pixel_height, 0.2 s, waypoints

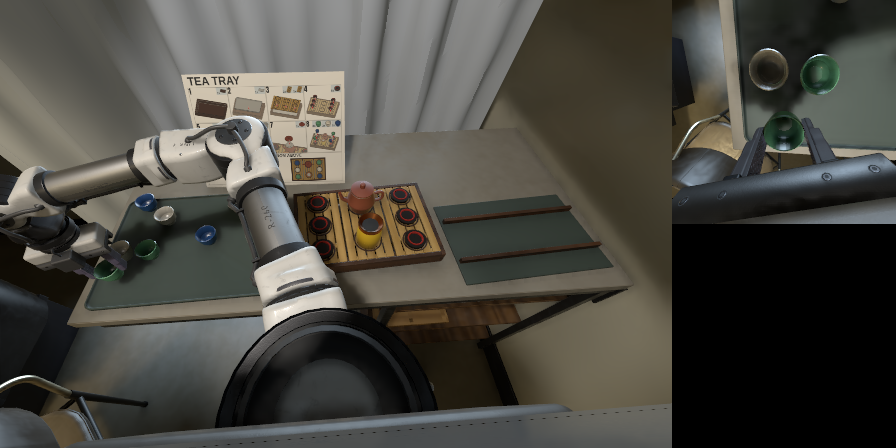R -498 532 258, -1 100 0, 93 1 36, 47. Base. Camera 607, 0 82 58, 100 0 0

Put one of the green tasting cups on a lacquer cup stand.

R123255101500503499496 B500500500
